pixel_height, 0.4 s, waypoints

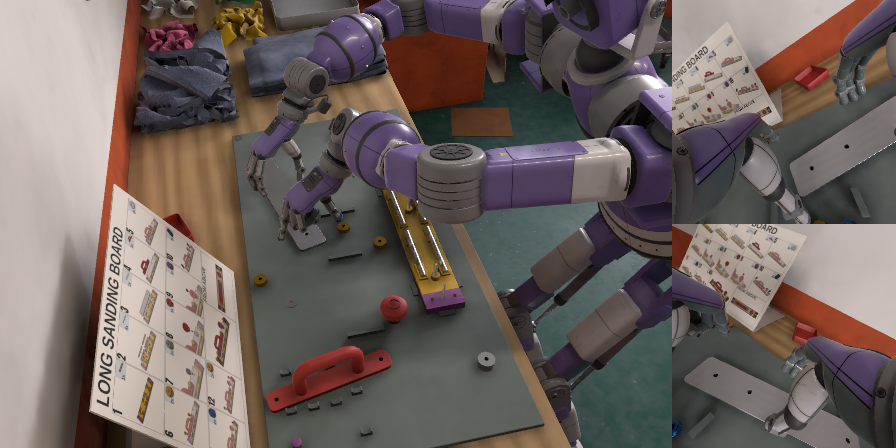R -171 850 1005, 10 97 -22, -90 0 -44, 68, tips 15 6 124, 21 88 125, 4 88 125, -12 89 121. L -110 853 877, 0 100 0, 90 0 44, 71, tips 15 12 123, 15 -105 124, 7 -44 74, -10 -40 66. Base. Camera 915, -5 70 72, 100 7 0

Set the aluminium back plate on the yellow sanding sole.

R283191041500500500499t500500500i500500500m500500500r500500500 L309229047500500500484t500489501i500516501m500500500r500500499
